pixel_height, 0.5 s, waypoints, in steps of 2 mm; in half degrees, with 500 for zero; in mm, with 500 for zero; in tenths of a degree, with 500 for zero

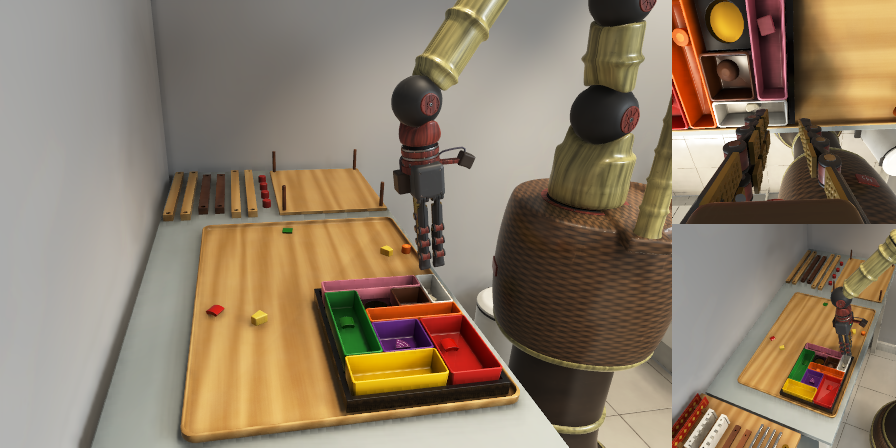R 179 420 862, 16 99 2, -18 1 98, 34. Base. Camera 1379, 1 39 92, 100 -3 0

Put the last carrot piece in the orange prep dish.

R405225465505501482500 B500500500
